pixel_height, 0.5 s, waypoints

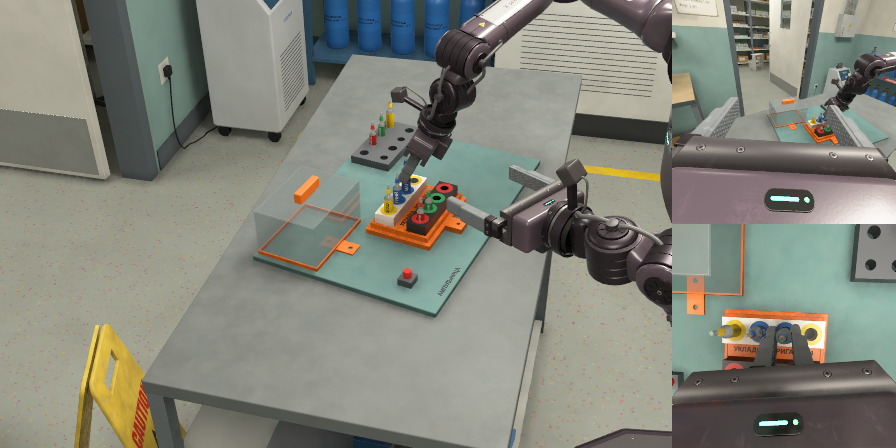R 90 991 1524, -40 91 15, 37 1 93, 17. L 171 712 1045, -63 7 78, 78 3 63, 110. Base. Camera 1087, -3 59 81, 100 5 0

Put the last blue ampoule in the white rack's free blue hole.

R405181076500500500498 L486189375 B500500500
